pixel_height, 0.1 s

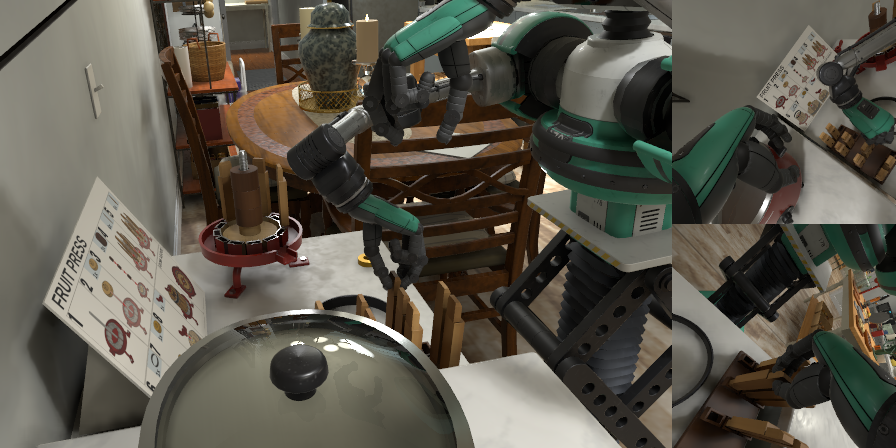R 71 427 729, 4 97 -25, 97 2 23, 5, tips 15 36 124, 25 56 125, 6 56 125, -10 40 62, -21 39 56. L 81 163 581, 0 100 0, 98 0 -20, 33, tips 15 -23 124, 23 -71 126, 6 -71 125, -10 -40 66, -22 -39 59. Base. Camera 591, -1 42 91, 100 3 0

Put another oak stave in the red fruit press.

R394260195499501500495t502520492i498490496m499491496r500500497l500500498 L419129429500500500501t500500500r500500500l500500500 B500500500
